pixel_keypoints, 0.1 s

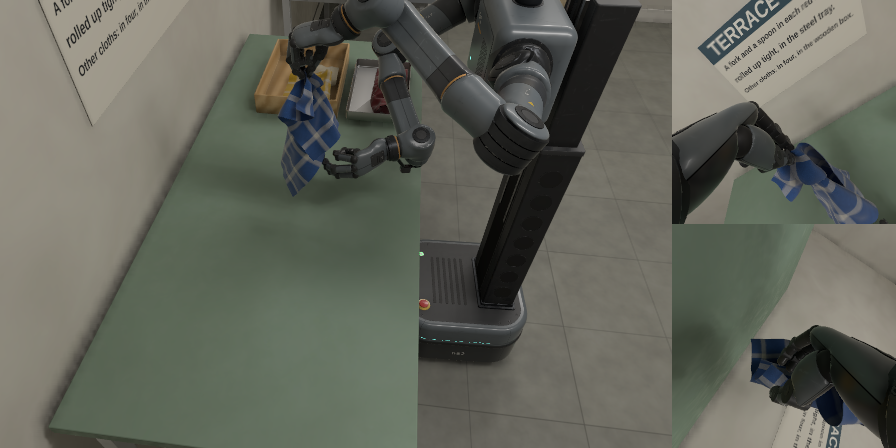R -6 -164 1270, -88 -21 43, -45 65 -61, 34, tips 17 22 124, 26 72 124, 6 72 124, -13 40 66. L -67 -325 1047, -21 59 78, 97 21 11, 0, tips 16 -37 125, 24 -51 125, 6 -49 126, -14 -43 56. Base. Camera 963, 1 -68 -73

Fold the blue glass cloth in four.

R539414500502393502491413498t500500500i500500500m500500500r500500500 L477191500473270500462266500t503476491i499513494m500511494r500500501 B500500500
